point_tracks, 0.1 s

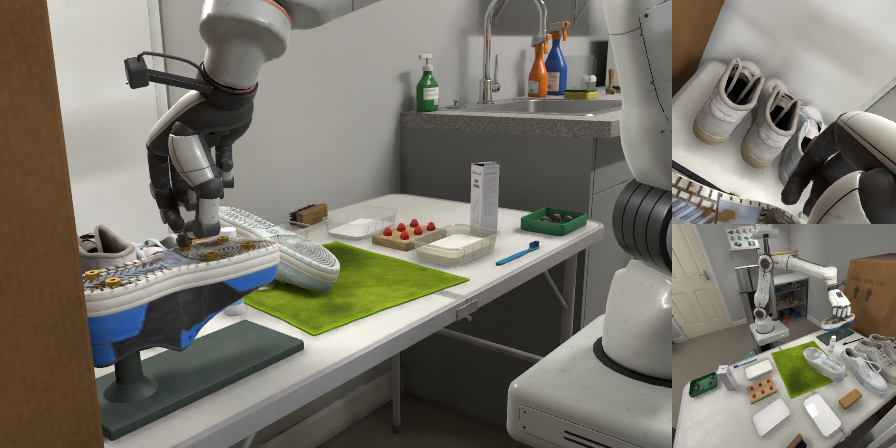R -182 16 805, 0 96 26, -60 -21 77, 8, tips 24 45 154, 25 88 156, 9 62 105, -14 57 94, -30 56 85. Base. Camera 1072, -3 -97 -24
0: (180.2, 137.9, 0.774)
1: (191.6, 238.3, 0.794)
2: (181.8, 233.1, 0.816)
3: (0.024, 0.045, 0.154)
4: (0.025, 0.088, 0.156)
5: (0.009, 0.062, 0.105)
6: (-0.014, 0.057, 0.094)
7: (-0.030, 0.056, 0.085)
base: (0.000, 0.000, 0.000)

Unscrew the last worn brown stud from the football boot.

0: (177.8, 138.1, 0.771)
1: (186.7, 239.0, 0.791)
2: (185.9, 232.4, 0.818)
3: (0.024, 0.046, 0.154)
7: (-0.030, 0.055, 0.085)
